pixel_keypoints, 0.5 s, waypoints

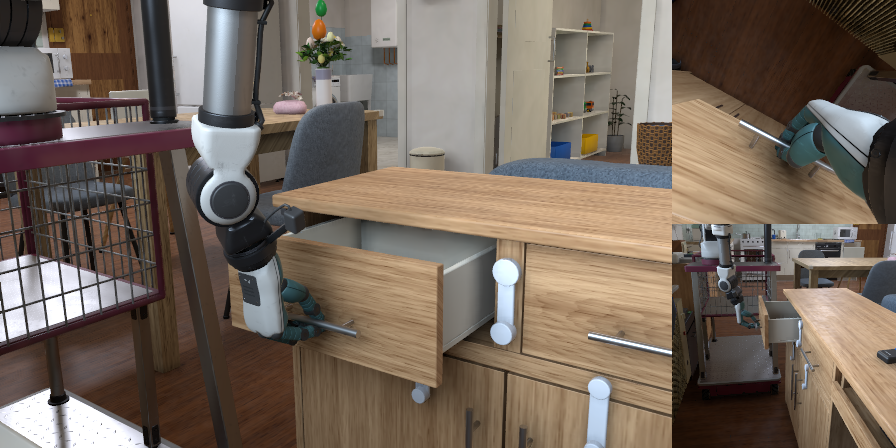R -26 129 890, 62 29 73, -30 95 -13, 0, tips 15 45 122, 22 53 125, 5 49 124, -13 54 121. Camera 944, -3 -97 -23

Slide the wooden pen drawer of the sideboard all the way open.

R374638434447653441442676441t504525487i498479489m500494497r501497498
